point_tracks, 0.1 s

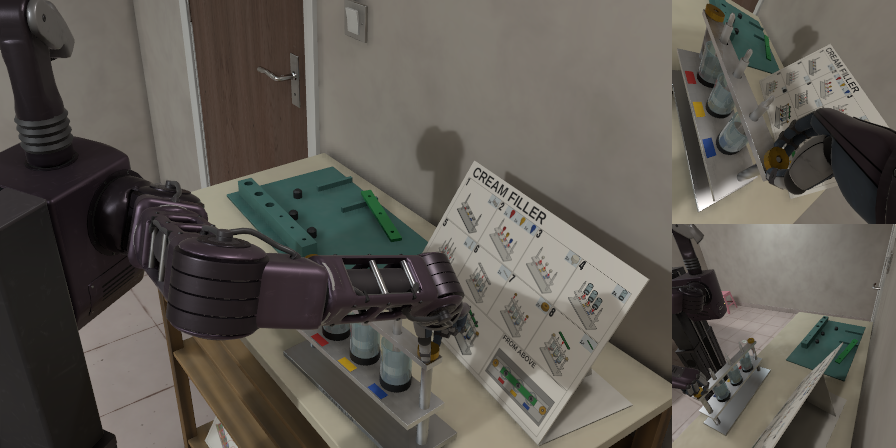R 129 170 996, 1 85 52, 33 -50 80, 22, tips 13 22 104, 21 57 105, 5 56 105, -8 34 51, -17 33 46. Base. Camera 862, -1 -85 -52
0: (433.5, 275.5, 0.933)
1: (424.8, 356.0, 0.979)
2: (431.5, 336.8, 1.013)
3: (0.013, 0.022, 0.104)
4: (0.021, 0.057, 0.105)
5: (0.005, 0.056, 0.105)
6: (-0.008, 0.034, 0.051)
7: (-0.017, 0.033, 0.046)
base: (0.000, 0.000, 0.000)

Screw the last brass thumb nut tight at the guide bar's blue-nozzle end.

0: (432.7, 275.5, 0.933)
1: (424.6, 352.2, 0.985)
2: (430.3, 340.3, 1.006)
3: (0.015, 0.043, 0.097)
4: (0.019, 0.045, 0.102)
5: (0.005, 0.046, 0.101)
6: (-0.008, 0.034, 0.049)
7: (-0.017, 0.033, 0.045)
